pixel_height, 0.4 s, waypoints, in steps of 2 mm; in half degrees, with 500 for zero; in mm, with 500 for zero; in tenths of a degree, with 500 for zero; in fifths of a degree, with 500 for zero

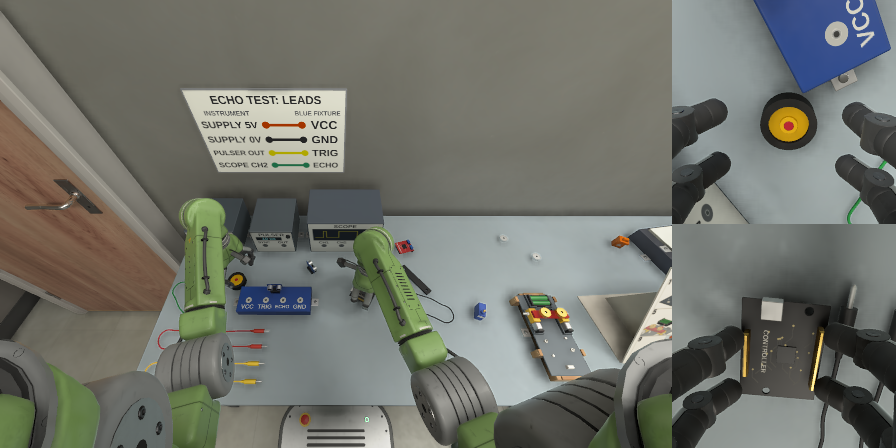R 88 756 333, 0 100 0, 37 0 93, 45, tips 18 -30 147, 18 31 147, -18 27 147, -18 -36 147. L -297 700 375, 0 100 0, -50 0 -87, 67, tips 19 42 146, 18 -41 147, -18 -42 147, -18 42 147. Base. Head 0 52. Camera 1598, 0 79 62, 100 0 0

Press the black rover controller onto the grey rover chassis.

R389277450500489500496t501502498i500498500m500499500r500501500 L235269449500500500501t500500500i500500500m500500500r500500500 B500500500
